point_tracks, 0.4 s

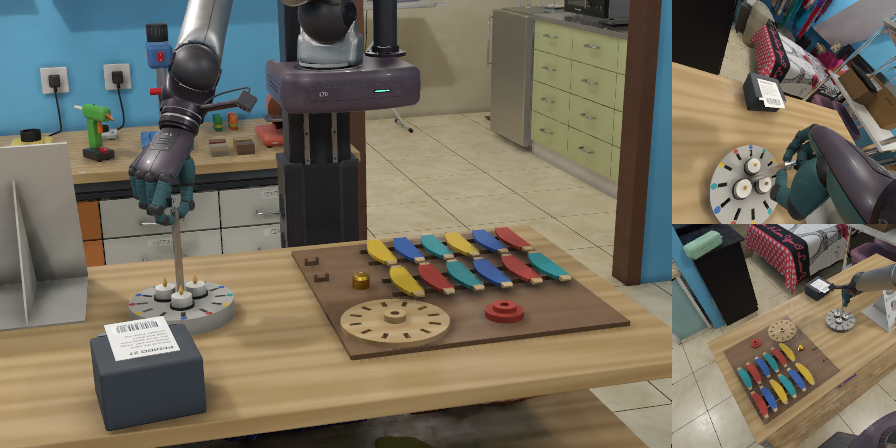R -237 -1 1391, 3 95 31, -39 29 -87, 5, tips 20 33 105, 18 62 108, 6 44 70, -10 42 62, -22 40 56. Base. Camera 561, -3 -95 -30
0: (166.1, 142.3, 1.354)
1: (177.4, 220.1, 1.402)
2: (168.2, 225.1, 1.380)
3: (0.020, 0.033, 0.105)
4: (0.018, 0.062, 0.108)
5: (0.006, 0.044, 0.070)
6: (-0.010, 0.042, 0.062)
7: (-0.022, 0.040, 0.056)
base: (0.000, 0.000, 0.000)

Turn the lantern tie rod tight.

0: (165.8, 142.0, 1.354)
1: (176.3, 220.3, 1.400)
2: (169.0, 224.4, 1.382)
3: (0.008, 0.037, 0.105)
4: (0.028, 0.057, 0.107)
5: (0.006, 0.044, 0.069)
7: (-0.021, 0.041, 0.055)
